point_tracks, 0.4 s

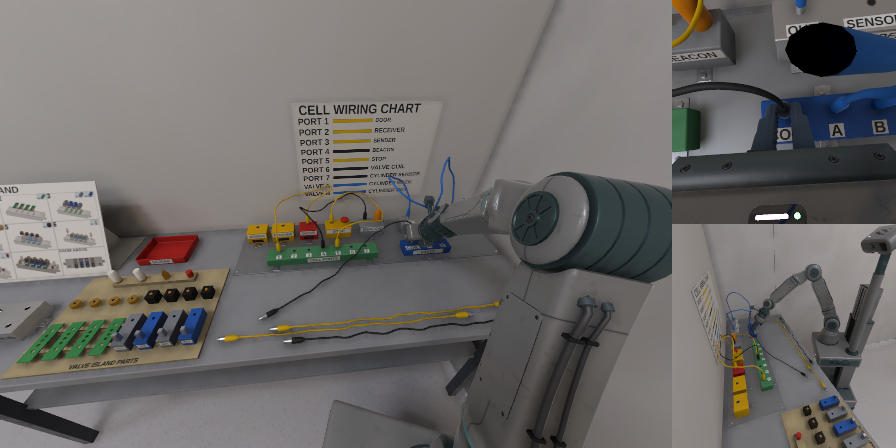R 269 50 787, -6 26 96, 100 -5 8, 13. Base. Head 14 37. Camera 579, 0 -80 -61
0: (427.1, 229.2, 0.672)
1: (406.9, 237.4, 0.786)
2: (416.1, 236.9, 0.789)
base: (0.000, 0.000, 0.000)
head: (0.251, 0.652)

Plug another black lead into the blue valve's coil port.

0: (425.4, 233.2, 0.683)
1: (407.5, 241.0, 0.798)
2: (412.9, 240.7, 0.799)
head: (0.250, 0.653)
